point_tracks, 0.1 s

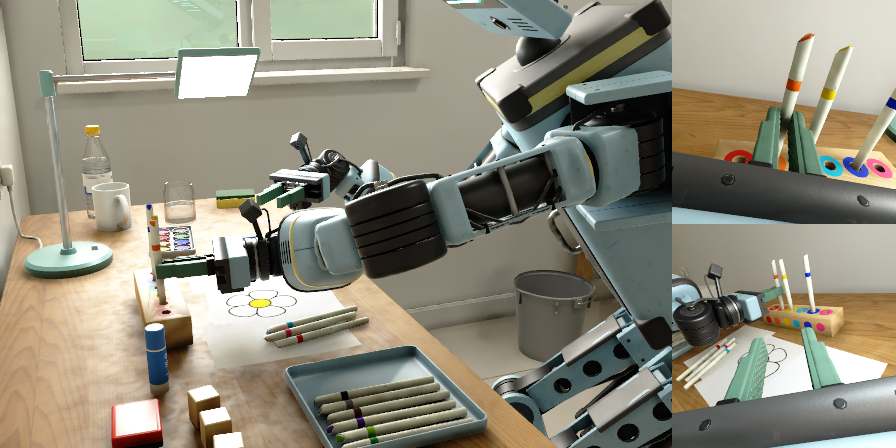R -118 -45 1290, -49 31 -81, -87 -13 48, 34. L -253 66 1026, -98 11 -18, -21 -27 94, 10. Base. Camera 461, -1 -96 -29
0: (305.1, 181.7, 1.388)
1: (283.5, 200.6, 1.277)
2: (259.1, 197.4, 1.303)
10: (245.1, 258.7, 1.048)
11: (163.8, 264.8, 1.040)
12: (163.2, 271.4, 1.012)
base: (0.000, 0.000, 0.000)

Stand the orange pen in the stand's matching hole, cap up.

10: (245.0, 258.6, 1.048)
11: (163.7, 265.8, 1.035)
12: (163.3, 270.3, 1.016)
